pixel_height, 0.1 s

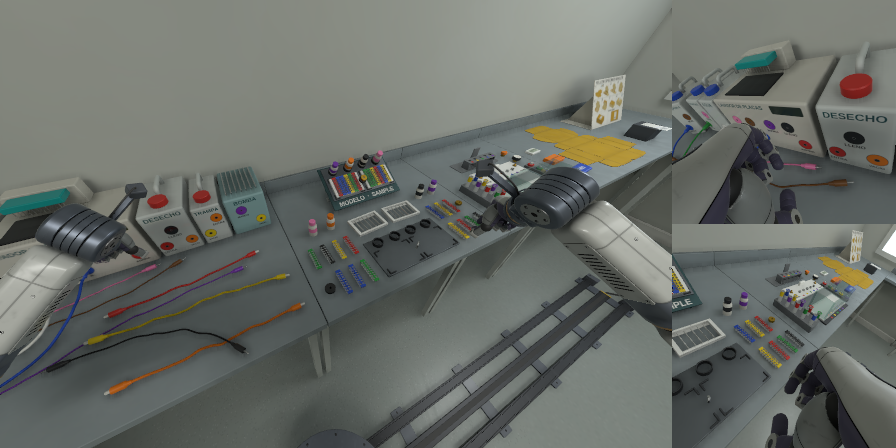R 341 385 396, -22 96 19, 67 1 74, 13, tips 17 27 106, 17 67 108, 7 44 74, -10 40 66, -21 39 60. L -486 412 349, -2 95 31, 94 12 -31, 13, tips 17 -28 106, 17 -67 108, 7 -44 74, -10 -40 66, -22 -39 60. Base. Head 0 43. Camera 580, 0 68 73, 100 0 0

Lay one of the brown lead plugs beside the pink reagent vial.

R473227197500500499501t500500500i500500500m500500500r500500500l499500500 L131250167500500499500t499501500i500499500m500500500r500500500l501500499 B506487488
